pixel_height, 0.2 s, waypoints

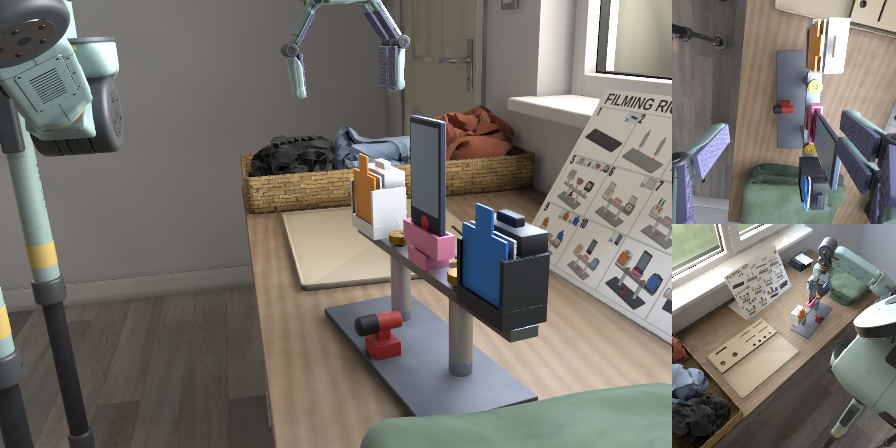R 9 58 725, 2 100 0, 94 -2 34, 99. Base. Camera 376, -1 29 96, 100 5 0

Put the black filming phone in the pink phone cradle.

R326086317501500501500 B500500500
